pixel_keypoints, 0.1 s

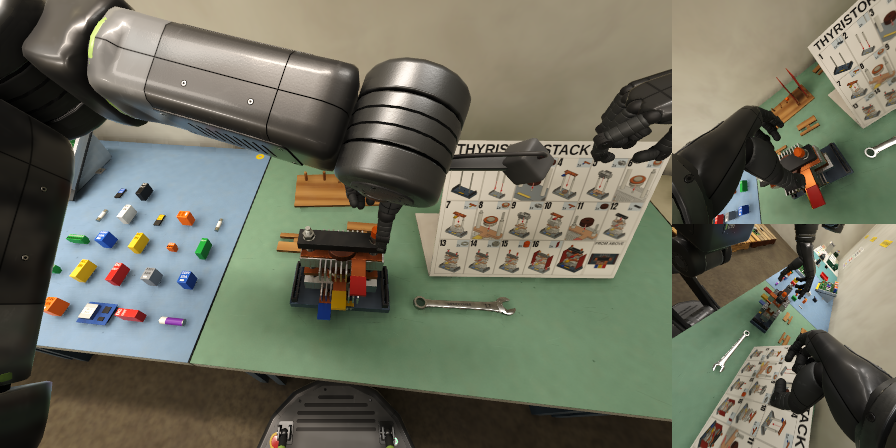R 401 -88 379, 0 62 79, -100 0 0, 17, tips 17 25 107, 17 69 108, 6 44 75, -10 40 66, -21 39 59. L 62 -14 386, 0 61 79, -7 79 -61, 74, tips 17 2 124, 18 -98 125, 4 -75 122, -12 -60 115, -22 -46 96. Base. Head 0 48. Camera 562, 0 -62 -79

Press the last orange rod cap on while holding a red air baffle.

R863275499792407500763407500t501499500i500500500m500500500r500500499l500500500 L555380500542533481540442516t498509499i502496500m500474503r499455507l494443507 B500500500 E501500
